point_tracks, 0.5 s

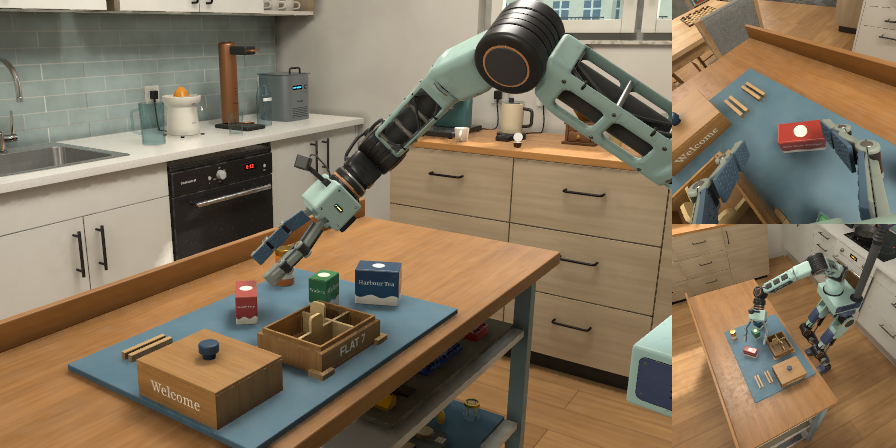R -117 69 1180, -71 71 -2, -28 -26 92, 101. Base. Camera 497, -1 -96 -27
0: (316.4, 213.9, 1.183)
1: (273.6, 275.3, 1.124)
2: (259.8, 253.1, 1.236)
base: (0.000, 0.000, 0.000)

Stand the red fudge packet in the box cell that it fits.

0: (305.5, 217.0, 1.187)
1: (255.5, 275.9, 1.140)
2: (254.1, 253.0, 1.256)
